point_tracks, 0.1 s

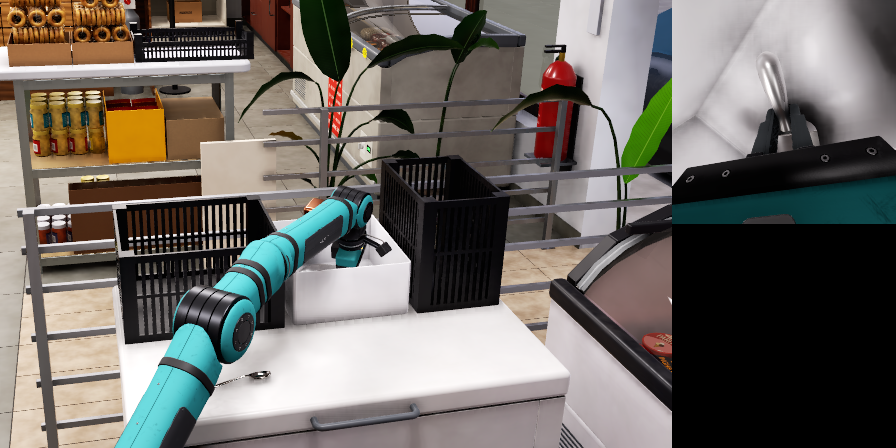R 38 137 2182, 3 78 62, -26 61 -75, 16. Camera 1756, 3 -93 -38
0: (350.3, 241.9, 2.107)
1: (353.1, 275.9, 2.195)
2: (349.3, 285.9, 2.168)

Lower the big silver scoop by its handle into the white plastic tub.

0: (350.3, 242.6, 2.108)
1: (354.1, 274.1, 2.203)
2: (348.4, 289.1, 2.162)
